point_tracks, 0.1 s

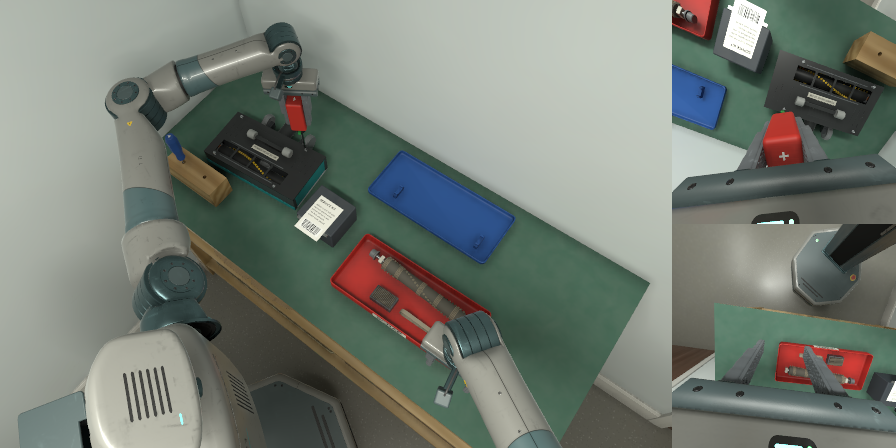R 219 285 999, 7 44 89, -78 -53 32, 72. L -97 -273 1353, 7 44 90, -99 -7 11, 42. Base. Camera 1297, -7 -44 -89
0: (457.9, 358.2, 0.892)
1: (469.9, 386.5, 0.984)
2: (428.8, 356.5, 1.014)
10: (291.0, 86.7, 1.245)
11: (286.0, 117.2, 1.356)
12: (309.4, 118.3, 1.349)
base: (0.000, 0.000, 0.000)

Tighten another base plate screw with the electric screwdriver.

0: (457.8, 358.4, 0.892)
1: (469.9, 386.7, 0.984)
2: (428.7, 356.7, 1.014)
10: (291.1, 86.9, 1.245)
11: (288.0, 117.4, 1.356)
12: (307.5, 118.4, 1.350)
